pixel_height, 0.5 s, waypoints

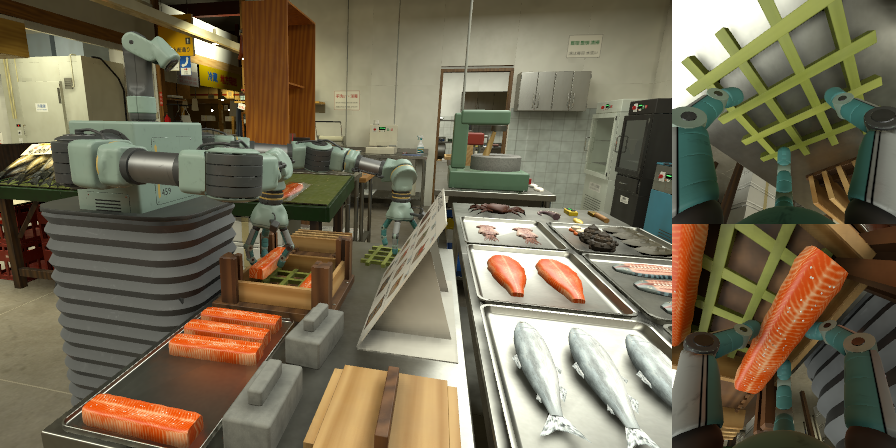R -172 336 983, -10 99 3, -97 -10 24, 53, tips 0 -37 147, 29 17 146, -29 17 146. L 212 385 1286, 0 100 0, -32 0 -95, 97, tips 0 57 147, 49 -28 147, -49 -28 147. Base. Camera 427, 0 24 97, 100 -1 0

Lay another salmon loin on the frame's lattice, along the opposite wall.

R266272053500500500486t500508498i499496499m501496499 L397244043500500500501t500499500i500500500m500500500 B500500500
